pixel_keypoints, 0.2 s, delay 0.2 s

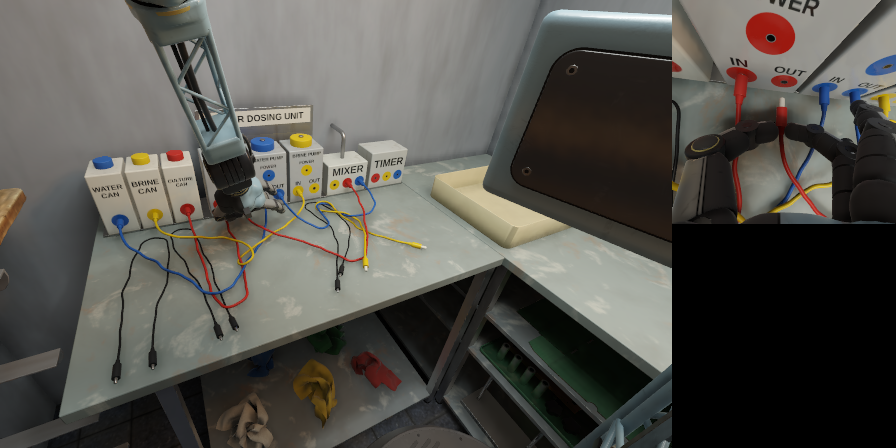R -255 -35 883, -15 30 94, 89 -37 26, 7, tips 0 -19 158, 30 95 176, 0 11 161, -30 95 176. Camera 1332, 7 -82 -56

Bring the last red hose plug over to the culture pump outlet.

R404455501406482502412478500t500512493i500500500m500480487r500502500
